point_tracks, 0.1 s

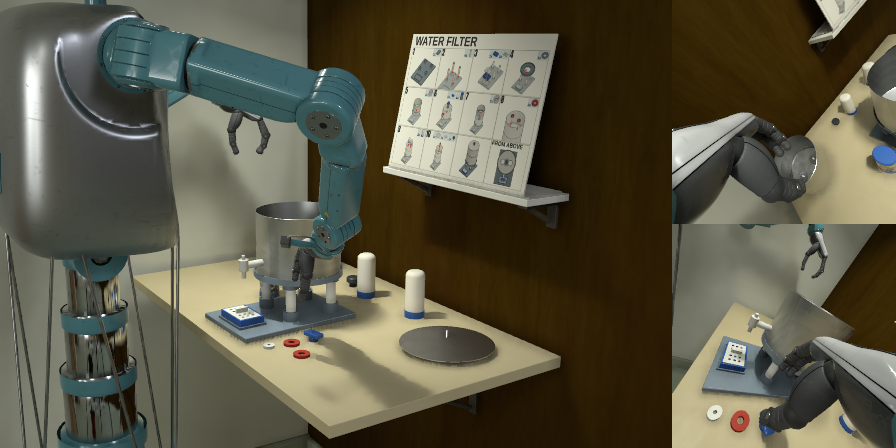R -71 125 1600, -25 88 41, -9 -44 89, 60, tips 15 9 124, 24 84 125, 6 84 125. L -222 -189 1989, -1 97 23, -93 8 -37, 46, tips 15 -16 124, 24 -77 125, 7 -78 126. Base. Camera 618, 1 -97 -23
0: (314.0, 232.8, 1.551)
1: (300.8, 294.8, 1.564)
2: (298.8, 274.5, 1.635)
3: (0.015, 0.009, 0.124)
4: (0.024, 0.084, 0.125)
5: (0.006, 0.084, 0.125)
10: (246.2, 99.9, 1.961)
11: (234.2, 148.4, 1.976)
12: (259.6, 147.3, 2.001)
13: (0.015, -0.016, 0.124)
14: (0.024, -0.077, 0.125)
15: (0.007, -0.078, 0.126)
base: (0.000, 0.000, 0.000)

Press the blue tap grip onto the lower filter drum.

0: (303.7, 242.1, 1.558)
1: (298.2, 305.7, 1.562)
2: (290.8, 287.8, 1.634)
4: (0.023, 0.085, 0.125)
5: (0.006, 0.085, 0.125)
10: (246.1, 99.8, 1.962)
11: (234.1, 148.4, 1.976)
12: (259.5, 147.3, 2.001)
